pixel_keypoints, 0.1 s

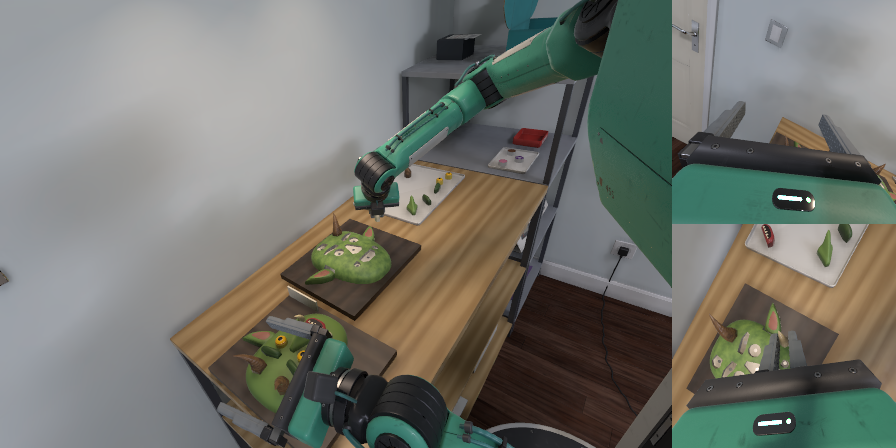R 113 -31 974, 13 41 90, 99 -9 -10, 14. L -108 186 466, -88 -10 47, 38 -73 56, 110. Base. Camera 688, -13 -81 -57

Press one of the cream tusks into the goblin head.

R543458487535492485542489491 L497752500441643500391783500 B500500500
